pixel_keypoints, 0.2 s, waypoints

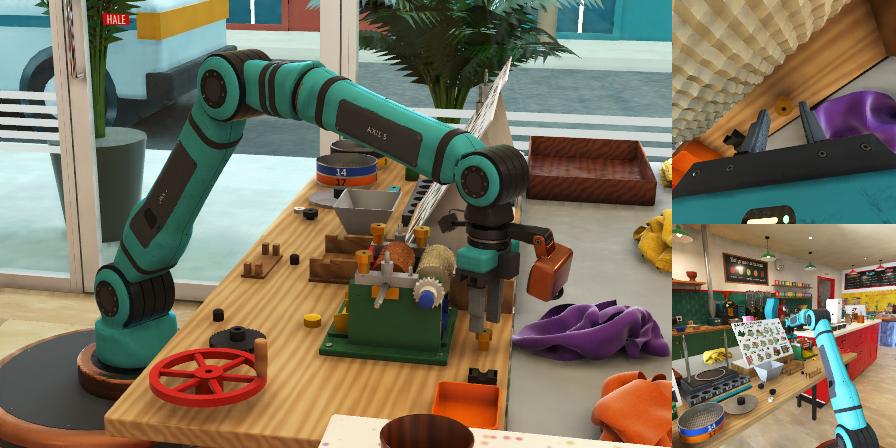R 225 144 1513, 0 95 30, 61 -24 76, 41. Base. Camera 1414, 1 -96 -30

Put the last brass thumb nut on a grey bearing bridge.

R650544503636666503656646503
